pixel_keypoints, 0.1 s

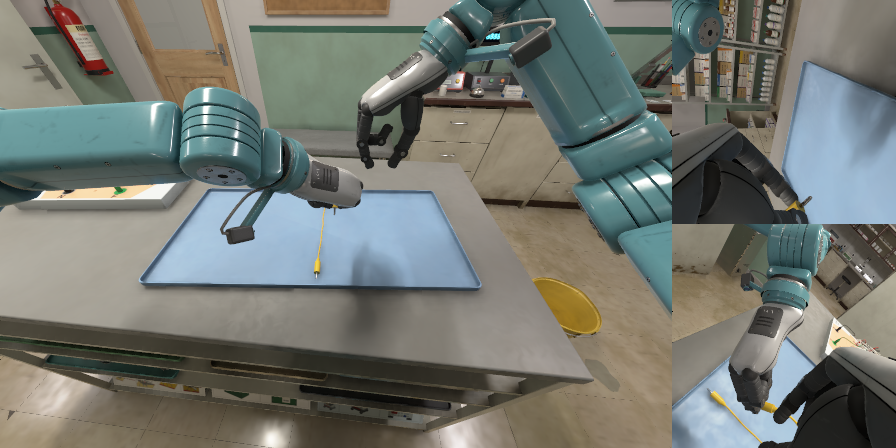R 71 -100 351, 1 73 68, -100 1 1, 10, tips 15 29 124, 16 65 125, 6 44 74. L -1 -36 402, 0 13 99, -100 -1 0, 0, tips 15 -35 124, 16 -57 125, 7 -45 63. Base. Head 0 43. Camera 389, 0 -73 -68

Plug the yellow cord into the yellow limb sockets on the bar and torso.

R528256528530392526514392526t500500500i500500500m500500500 L499436487495448492503448493t501490497i502511496m500501501 B500500500 E501500
